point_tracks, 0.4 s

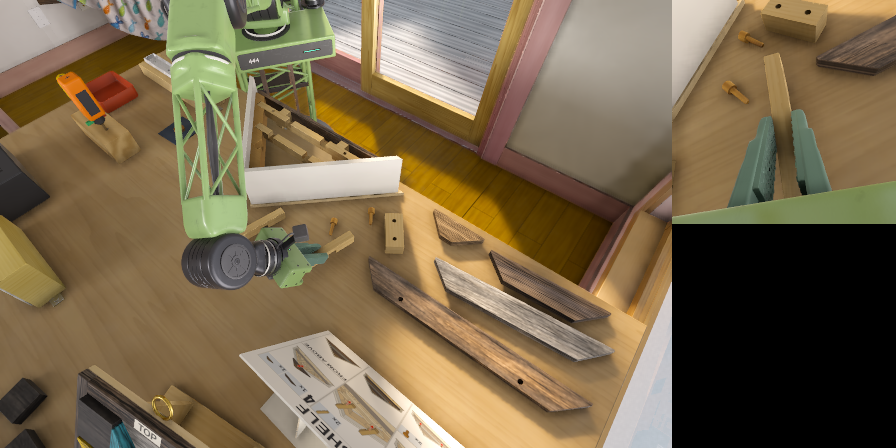R -28 61 760, 64 1 76, 57 66 -49, 17. Base. Camera 703, -5 -56 -83
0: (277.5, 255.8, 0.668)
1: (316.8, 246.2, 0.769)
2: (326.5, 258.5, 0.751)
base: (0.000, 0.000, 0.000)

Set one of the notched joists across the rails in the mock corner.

0: (269.6, 225.8, 0.646)
1: (319.6, 234.8, 0.730)
2: (321.9, 246.7, 0.715)
